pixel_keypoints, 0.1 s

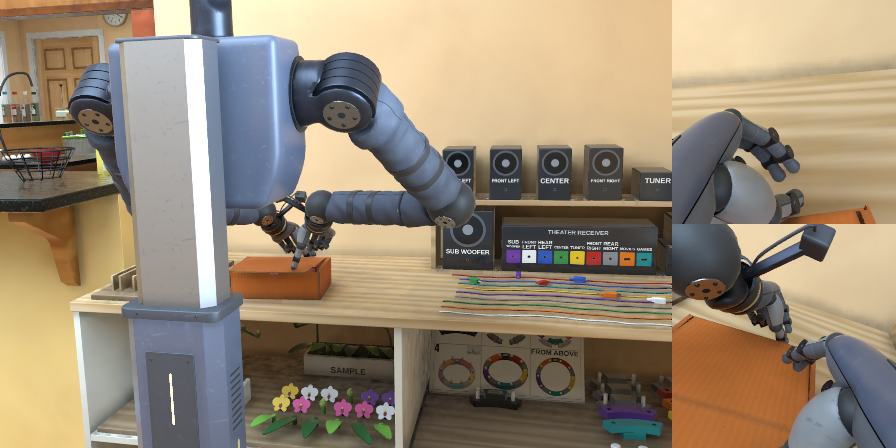R -85 76 1729, -33 82 46, 24 -40 89, 94, tips 16 -5 124, 23 104 125, 7 104 125, -10 40 66, -22 39 59. L -71 86 1922, 55 79 27, 5 29 -96, 13, tips 15 -32 124, 24 -61 125, 6 -61 125, -10 -40 66, -22 -39 60. Base. Camera 479, -3 -98 -17

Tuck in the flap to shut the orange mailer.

R479499492458575498473536499t499500500i500500500m500500500r500500500l500500500 L448495496473550498473545494t500501500i499500500m500500500r500500499l500500500 B500500500
